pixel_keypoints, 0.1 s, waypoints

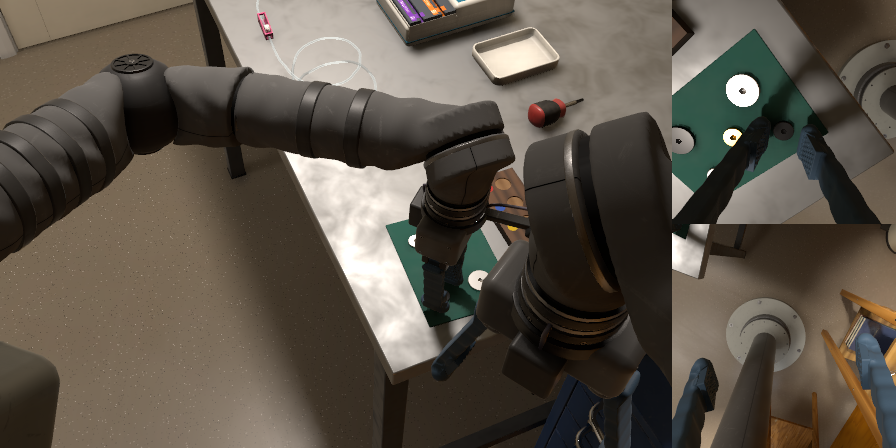R 144 140 603, 3 60 80, 79 47 -38, 124. L 128 75 960, 3 60 80, -47 71 -52, 26. Camera 847, -3 -60 -80

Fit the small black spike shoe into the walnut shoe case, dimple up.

R720659500 L614512510597620509613577509
